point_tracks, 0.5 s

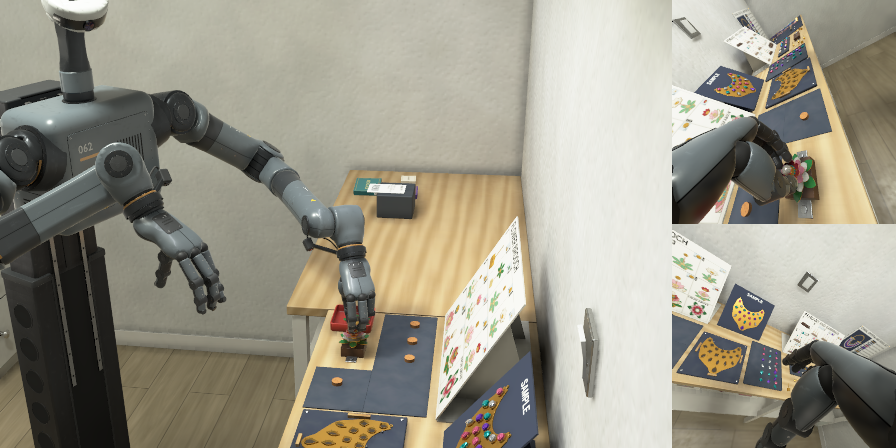R -240 105 1358, 2 92 38, 84 20 -51, 96, tips 17 -13 122, 29 106 123, 6 107 125, -18 107 121. L 36 214 1840, 1 92 40, -28 -38 88, 19, tips 17 -29 123, 25 -65 124, 6 -64 124, -13 -40 66. Base. Camera 967, -2 -92 -38
0: (179.9, 219.4, 1.312)
1: (160.1, 280.0, 1.387)
2: (214.0, 296.9, 1.328)
3: (0.017, -0.013, 0.122)
4: (0.029, 0.106, 0.123)
5: (0.006, 0.107, 0.125)
6: (-0.018, 0.107, 0.121)
10: (351.5, 271.9, 1.791)
11: (348.8, 316.6, 1.857)
12: (354.0, 325.3, 1.822)
13: (0.017, -0.029, 0.123)
14: (0.025, -0.065, 0.124)
15: (0.006, -0.064, 0.124)
16: (-0.013, -0.040, 0.066)
base: (0.000, 0.000, 0.000)

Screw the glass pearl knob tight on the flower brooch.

0: (179.9, 219.3, 1.312)
1: (160.1, 279.9, 1.387)
2: (213.9, 296.8, 1.328)
10: (351.8, 271.6, 1.788)
11: (343.2, 320.2, 1.838)
12: (360.8, 321.8, 1.831)
13: (0.017, -0.030, 0.123)
